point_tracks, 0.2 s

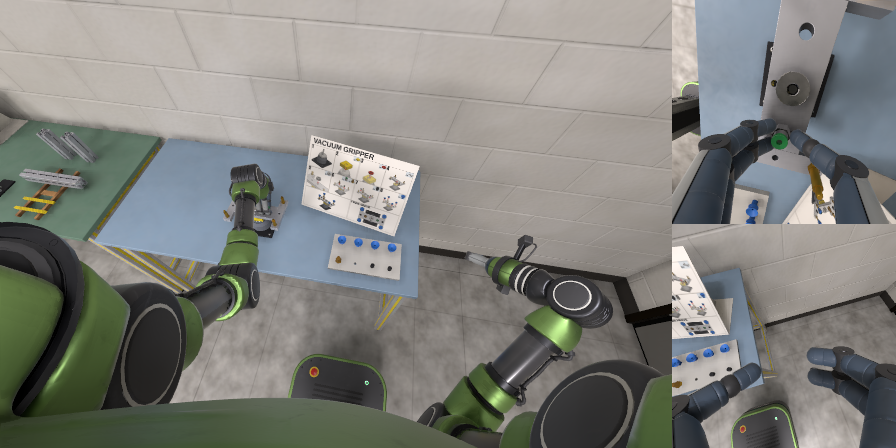R 397 95 688, 23 -6 97, 93 32 -20, 44, tips 0 -31 129, 12 30 131, -12 30 131. L -258 -62 1020, 0 59 81, 7 -80 59, 15, tips 0 15 146, 12 -17 146, -12 -16 147. Base. Camera 969, 0 -52 -85
0: (509.3, 271.6, 0.572)
1: (477.7, 256.1, 0.694)
2: (503.8, 264.7, 0.682)
3: (0.000, -0.031, 0.129)
4: (0.012, 0.030, 0.131)
5: (-0.012, 0.030, 0.131)
10: (259.7, 184.1, 0.923)
11: (267.8, 203.1, 1.030)
12: (265.8, 210.1, 1.010)
13: (0.000, 0.015, 0.146)
14: (0.012, -0.017, 0.146)
15: (-0.012, -0.016, 0.147)
base: (0.000, 0.000, 0.000)

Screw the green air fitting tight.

0: (509.2, 271.7, 0.571)
1: (477.7, 256.1, 0.694)
2: (503.7, 264.7, 0.682)
10: (259.9, 184.2, 0.924)
11: (267.4, 204.6, 1.026)
12: (266.2, 208.7, 1.015)
13: (0.000, 0.010, 0.144)
14: (0.012, -0.014, 0.146)
15: (-0.012, -0.012, 0.145)
